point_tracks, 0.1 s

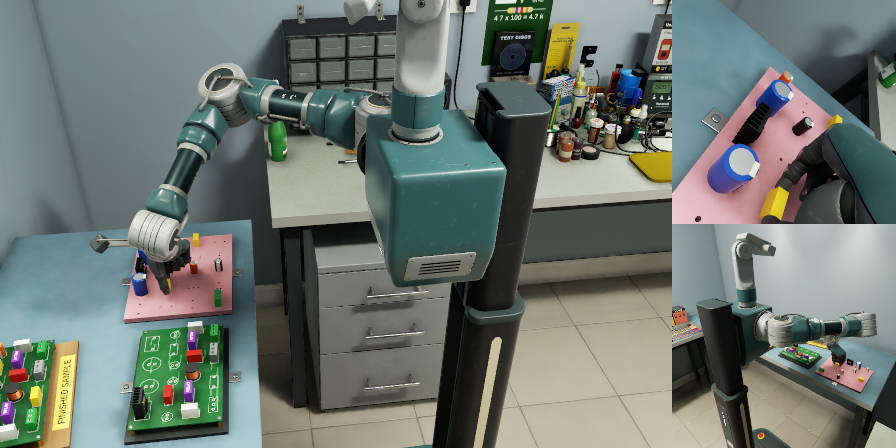R -346 119 1359, 0 82 57, -13 -56 81, 11, tips 15 28 124, 15 63 125, 7 43 72, -10 40 64, -21 39 57. Base. Camera 885, 0 -83 -56
0: (156.2, 233.5, 1.291)
1: (164.8, 286.0, 1.347)
2: (166.0, 276.4, 1.372)
3: (0.015, 0.028, 0.124)
4: (0.015, 0.063, 0.125)
5: (0.007, 0.043, 0.072)
6: (-0.010, 0.040, 0.064)
7: (-0.021, 0.039, 0.057)
base: (0.000, 0.000, 0.000)

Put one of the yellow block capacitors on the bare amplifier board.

0: (155.1, 227.9, 1.283)
1: (164.0, 279.3, 1.343)
2: (164.7, 273.1, 1.360)
3: (0.017, 0.044, 0.120)
4: (0.019, 0.046, 0.120)
5: (0.007, 0.043, 0.069)
6: (-0.010, 0.040, 0.061)
7: (-0.020, 0.039, 0.055)
